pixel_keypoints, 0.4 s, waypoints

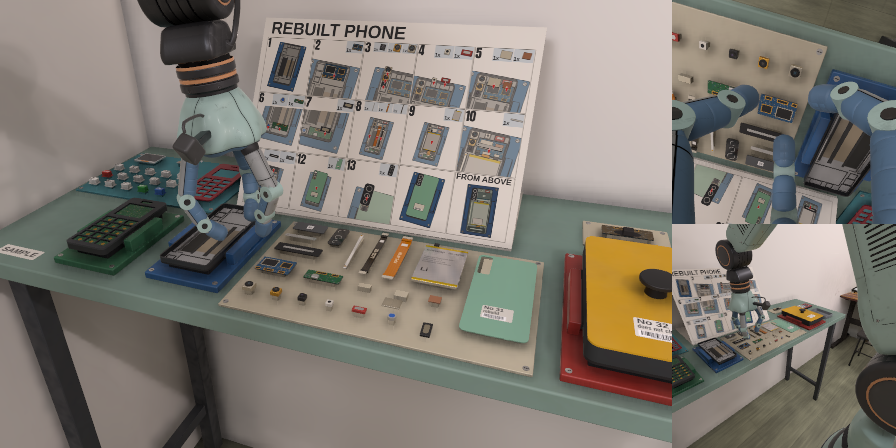R -105 -4 638, 15 90 42, -78 -15 60, 41, tips 0 -29 147, 25 14 147, -25 14 147. Camera 397, -2 -88 -48

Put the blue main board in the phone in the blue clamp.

R399362562449503560416505541t500505499i494497499m506497499
